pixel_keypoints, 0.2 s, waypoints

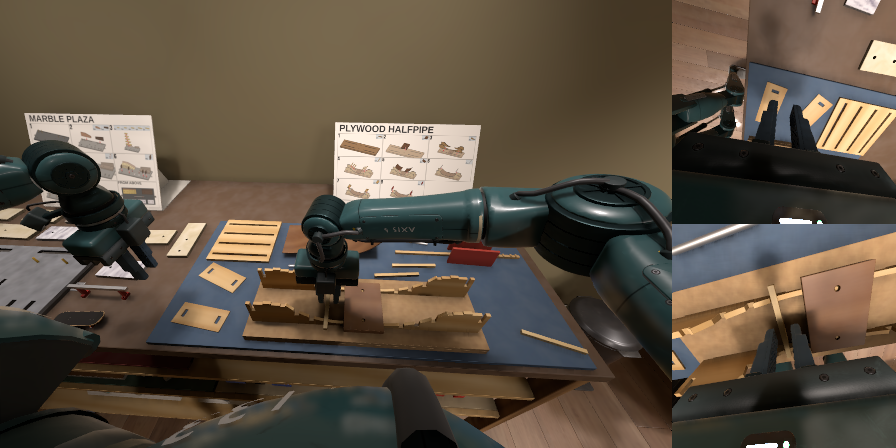R -15 150 510, 0 75 67, 100 4 -4, 20. L -361 82 463, 0 75 66, 6 -66 75, 18. Base. Head 15 41. Camera 1381, 0 -75 -66

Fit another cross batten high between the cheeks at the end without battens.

R507540459496599464516601464 L270491500 B499500500
